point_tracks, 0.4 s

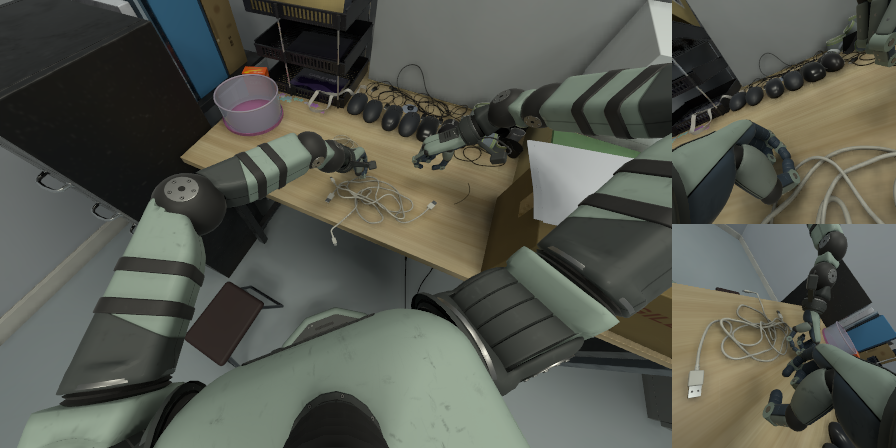R 241 -148 599, -4 47 88, -99 -11 2, 12, tips 14 22 90, 14 57 92, 5 37 62, -8 33 55. L 88 -154 667, 43 46 77, -17 88 -43, 0, tips 15 -31 89, 17 -42 90, 5 -37 57, -8 -34 50. Camera 1281, 0 -48 -88
0: (446.4, 130.4, 0.494)
1: (431.1, 168.5, 0.599)
2: (419.1, 167.2, 0.600)
3: (0.014, 0.022, 0.090)
4: (0.014, 0.057, 0.092)
5: (0.005, 0.037, 0.062)
6: (-0.008, 0.033, 0.055)
10: (349.1, 141.4, 0.575)
11: (364.2, 174.1, 0.663)
12: (364.9, 168.8, 0.672)
13: (0.015, -0.031, 0.089)
14: (0.017, -0.042, 0.090)
15: (0.005, -0.037, 0.057)
16: (-0.008, -0.034, 0.050)

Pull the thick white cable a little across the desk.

0: (446.4, 130.4, 0.494)
1: (431.1, 168.5, 0.600)
2: (419.0, 167.2, 0.600)
4: (0.014, 0.056, 0.091)
10: (350.3, 144.2, 0.586)
11: (365.5, 177.2, 0.671)
12: (366.7, 169.9, 0.683)
13: (0.015, -0.024, 0.091)
14: (0.015, -0.054, 0.092)
15: (0.005, -0.036, 0.062)
16: (-0.008, -0.034, 0.055)
